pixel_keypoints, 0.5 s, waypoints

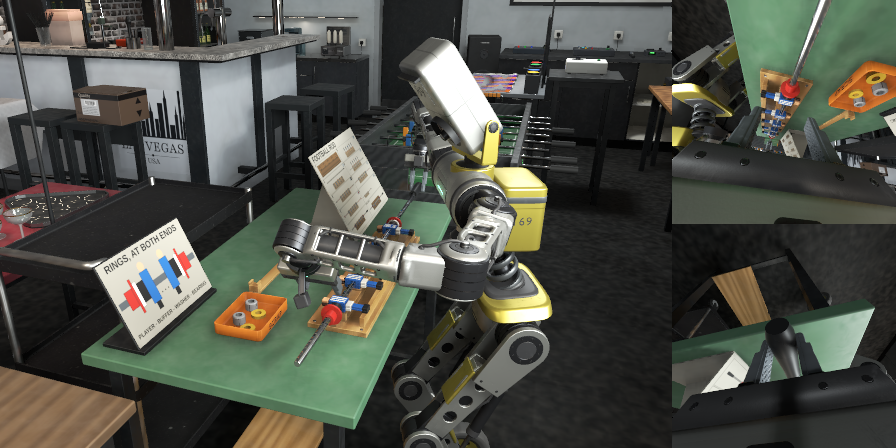R 301 -133 2163, -11 99 5, 94 12 -31, 32. L -29 127 1198, 22 48 85, -94 -12 31, 60. Base. Camera 740, 0 -93 -38

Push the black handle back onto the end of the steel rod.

R584398497578446494584446499 L470554500 B500500500
